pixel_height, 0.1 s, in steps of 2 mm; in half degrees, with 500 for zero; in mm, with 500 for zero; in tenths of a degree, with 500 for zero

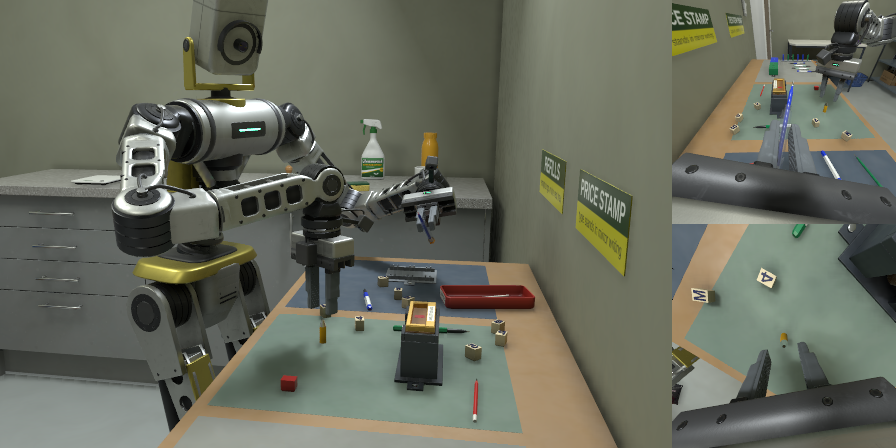R -23 342 1013, 0 100 0, 68 0 -74, 36. L 184 249 1240, -21 27 -94, -94 20 26, 13. Base. Camera 1262, 0 20 98, 100 0 0

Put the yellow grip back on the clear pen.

R322304459500500500490 L425224506500500500487
